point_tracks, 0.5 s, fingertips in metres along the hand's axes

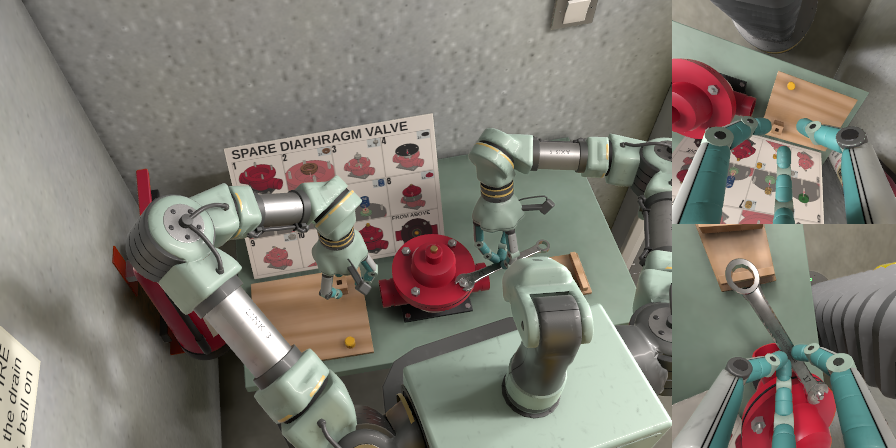R 323 65 1358, 17 80 57, -60 54 -58, 3, tips 0 -4 145, 16 10 147, -5 3 146. L 16 105 1256, 10 57 82, -55 72 -43, 34, tips 0 25 147, 22 -12 146, -21 -12 147. Camera 1307, -10 -56 -82
0: (496.7, 206.2, 1.290)
1: (501.5, 252.4, 1.365)
2: (496.0, 259.2, 1.352)
3 thumb: (0.000, -0.004, 0.145)
4 index: (0.016, 0.010, 0.147)
5 middle: (-0.005, 0.003, 0.146)
10: (337.6, 245.1, 1.158)
11: (335.8, 291.8, 1.244)
12: (352.0, 269.6, 1.267)
13 thumb: (0.000, 0.025, 0.147)
14 index: (0.022, -0.012, 0.146)
15 middle: (-0.021, -0.012, 0.147)

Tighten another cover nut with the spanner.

0: (513.2, 218.0, 1.271)
1: (518.0, 262.6, 1.353)
2: (495.7, 274.3, 1.328)
3 thumb: (0.000, 0.023, 0.123)
4 index: (-0.022, -0.013, 0.113)
5 middle: (0.030, -0.017, 0.109)
10: (337.5, 245.3, 1.157)
11: (335.7, 292.0, 1.244)
12: (351.9, 269.7, 1.267)
